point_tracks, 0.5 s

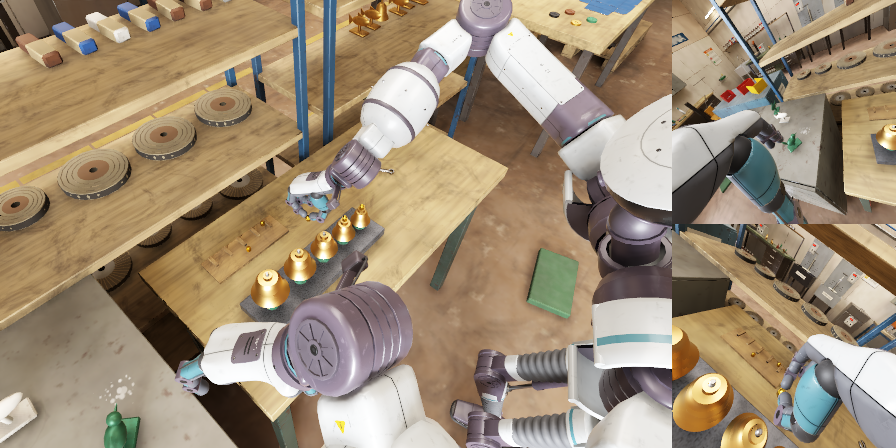R -73 -22 1085, -3 63 77, -86 -40 30, 0, tips 24 42 134, 28 69 137, 9 56 80. L -106 207 546, -3 63 78, 99 9 -4, 119, tips 21 14 152, 30 -130 154, 6 -130 154. Base. Camera 992, 3 -64 -77
0: (306.4, 182.6, 0.992)
1: (310.7, 216.3, 1.082)
2: (304.3, 213.3, 1.088)
3: (0.024, 0.042, 0.134)
4: (0.028, 0.069, 0.137)
5: (0.009, 0.056, 0.080)
10: (242.0, 342.4, 0.452)
11: (307.3, 384.4, 0.543)
12: (204.4, 372.8, 0.549)
13: (0.021, 0.014, 0.152)
14: (0.030, -0.130, 0.154)
15: (0.006, -0.130, 0.154)
base: (0.000, 0.000, 0.000)

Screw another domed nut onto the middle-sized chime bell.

0: (321.9, 194.6, 0.975)
1: (325.3, 227.2, 1.066)
2: (317.9, 225.7, 1.068)
3: (0.025, 0.052, 0.130)
4: (0.029, 0.059, 0.131)
10: (242.6, 342.1, 0.452)
11: (307.7, 384.3, 0.542)
12: (204.7, 372.7, 0.548)
